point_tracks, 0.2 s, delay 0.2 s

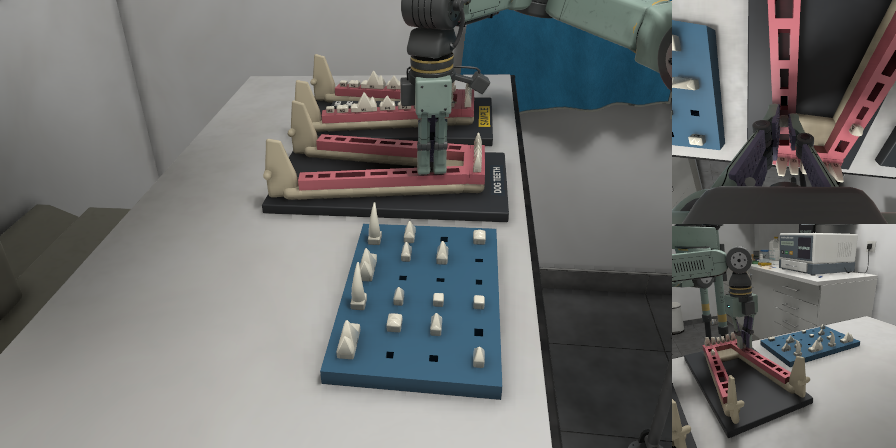R 154 -103 1038, 7 85 52, 6 -52 85, 11. Camera 538, -7 -85 -52
0: (430.8, 87.8, 0.976)
1: (431.0, 163.5, 1.025)
2: (429.7, 155.3, 1.051)

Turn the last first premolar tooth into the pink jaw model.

0: (430.7, 88.3, 0.977)
1: (431.2, 165.4, 1.021)
2: (429.5, 154.3, 1.056)
